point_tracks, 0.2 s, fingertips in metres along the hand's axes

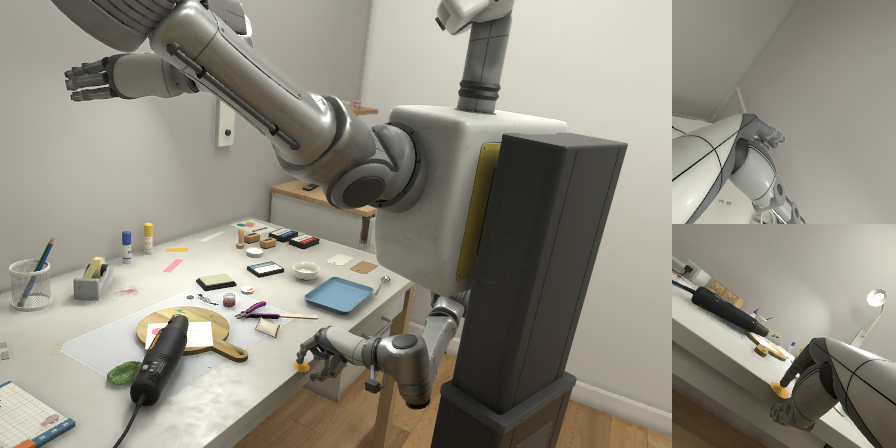R -59 306 1108, -59 63 51, -63 -75 19, 15, tips 15 28 134, 16 73 136, 7 47 80, -11 43 72. L -381 -248 880, -67 -6 74, 73 -23 64, 104, tips 9 10 133, 25 -112 135, 7 -113 135, -11 -113 131. Camera 634, 11 -95 -30
0: (341.1, 337.3, 1.047)
1: (312.5, 372.8, 1.105)
2: (302.3, 359.6, 1.111)
3 thumb: (0.015, 0.028, 0.134)
4 index: (0.016, 0.073, 0.136)
5 middle: (0.007, 0.047, 0.080)
6 ring: (-0.011, 0.043, 0.072)
10: (137.9, 64.8, 0.791)
11: (145.7, 75.2, 0.920)
12: (71.8, 78.5, 0.840)
13 thumb: (0.009, 0.010, 0.133)
14 index: (0.025, -0.112, 0.135)
15 middle: (0.007, -0.113, 0.135)
16 ring: (-0.011, -0.113, 0.131)

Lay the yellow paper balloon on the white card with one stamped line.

0: (341.7, 339.5, 1.048)
1: (309.9, 371.3, 1.107)
2: (302.2, 360.3, 1.112)
3 thumb: (0.016, 0.033, 0.134)
4 index: (0.016, 0.067, 0.136)
10: (137.9, 64.9, 0.791)
11: (145.7, 75.2, 0.920)
12: (71.8, 78.5, 0.840)
